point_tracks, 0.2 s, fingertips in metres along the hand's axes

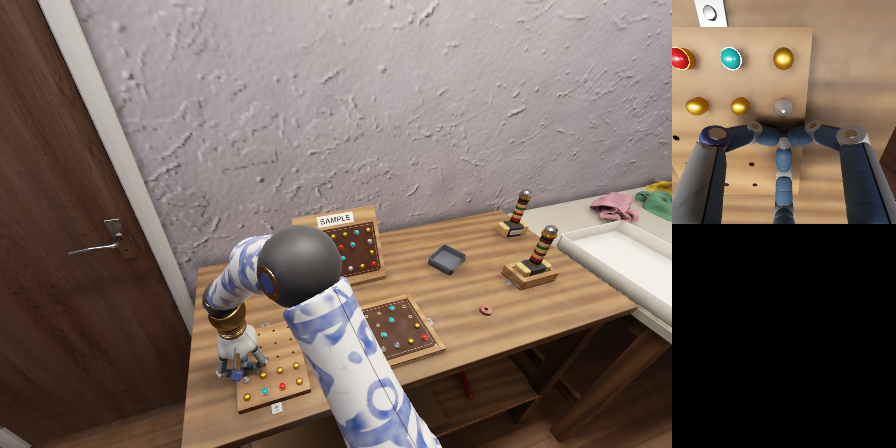R -225 352 741, 1 82 57, -98 -12 18, 12, tips 0 -14 132, 12 7 132, -13 7 132. Base. Camera 729, 0 -82 -57
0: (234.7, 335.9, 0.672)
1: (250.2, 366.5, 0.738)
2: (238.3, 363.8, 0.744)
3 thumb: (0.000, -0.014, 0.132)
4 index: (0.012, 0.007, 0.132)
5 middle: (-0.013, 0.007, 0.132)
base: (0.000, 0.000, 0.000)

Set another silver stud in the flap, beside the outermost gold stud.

0: (234.9, 335.4, 0.671)
1: (248.2, 365.6, 0.738)
2: (240.8, 363.9, 0.742)
3 thumb: (0.000, -0.005, 0.126)
4 index: (0.000, 0.000, 0.123)
5 middle: (-0.001, 0.000, 0.123)
